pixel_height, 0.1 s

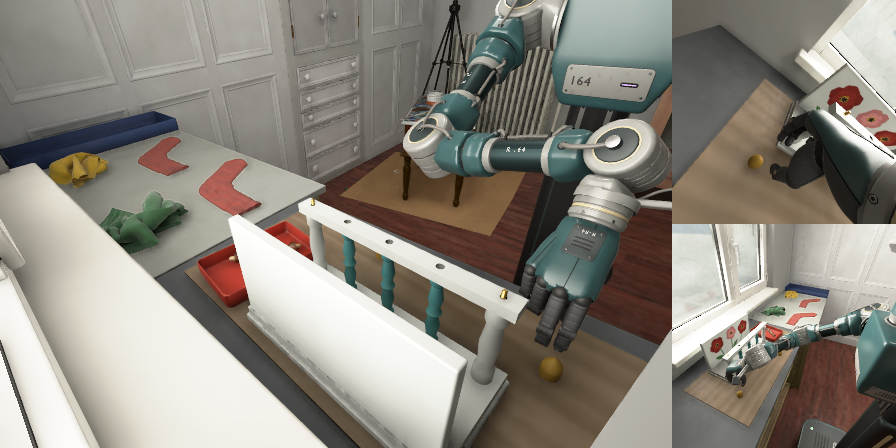R 269 377 310, -1 100 -1, -71 -1 -70, 36, tips 15 21 124, 24 72 125, 6 73 125, -10 40 66, -22 40 60. Base. Camera 484, -3 55 84, 100 5 0

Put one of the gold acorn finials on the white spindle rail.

R559341080502500499501t500500500i500500500m500500500r500500500l500500500
